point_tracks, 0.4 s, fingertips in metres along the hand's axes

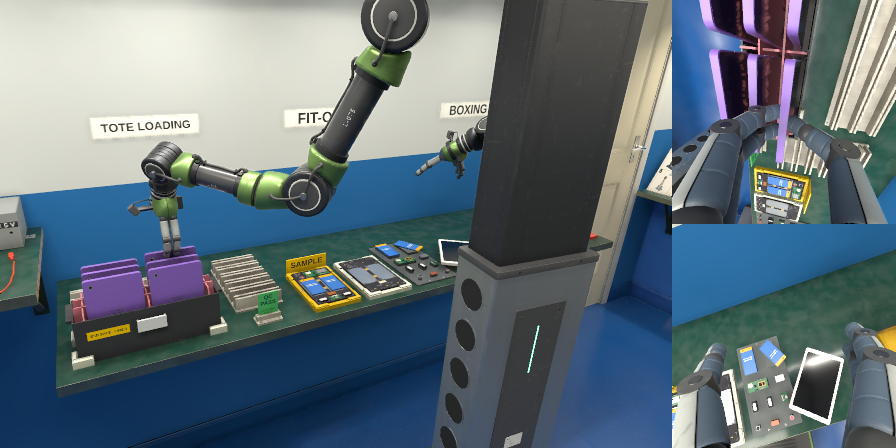R 349 -174 1611, -23 47 85, 96 -1 27, 126, tips 0 -75 146, 12 74 147, -12 74 147. L -413 65 1190, 4 97 23, -47 -19 86, 2, tips 0 10 144, 12 -9 146, -12 -9 146. Base. Camera 1542, 3 -93 -37
0: (453.9, 150.4, 1.509)
1: (418.4, 171.3, 1.592)
2: (457.5, 171.9, 1.631)
3 thumb: (0.000, -0.075, 0.146)
4 index: (0.012, 0.074, 0.147)
5 middle: (-0.012, 0.074, 0.147)
10: (163.6, 202.0, 1.162)
11: (168.9, 248.1, 1.199)
12: (170.4, 250.2, 1.180)
13 thumb: (0.000, 0.010, 0.144)
14 index: (0.012, -0.009, 0.146)
15 middle: (-0.012, -0.009, 0.146)
base: (0.000, 0.000, 0.000)

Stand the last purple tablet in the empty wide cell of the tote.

0: (454.0, 150.4, 1.509)
1: (418.5, 171.3, 1.592)
2: (457.6, 172.0, 1.631)
10: (163.8, 204.6, 1.164)
11: (169.1, 250.6, 1.201)
12: (170.5, 252.5, 1.184)
13 thumb: (0.000, -0.016, 0.129)
14 index: (0.012, 0.013, 0.133)
15 middle: (-0.012, 0.015, 0.133)
